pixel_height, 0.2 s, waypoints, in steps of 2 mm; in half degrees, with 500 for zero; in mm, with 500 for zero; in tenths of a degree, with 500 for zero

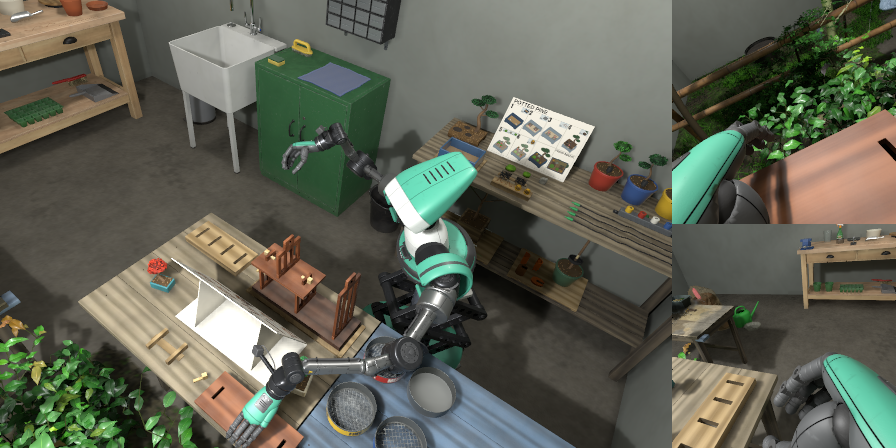R -89 994 1317, -41 73 -56, -82 -2 58, 29, tips 15 25 124, 21 69 125, 4 69 126, -12 70 122, -28 72 109. L -134 1230 492, -21 97 15, 58 0 82, 96, tips 16 30 112, 21 -124 112, 4 -125 113, -13 -124 110, -29 -120 89. Base. Camera 2112, 6 69 72, 100 -9 0

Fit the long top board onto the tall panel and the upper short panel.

R289167559501500501501t500499499i500500500m500500500r500500500l500500500 L248414439500501500500t500500500m500500500r500500500l500500500 B500500500
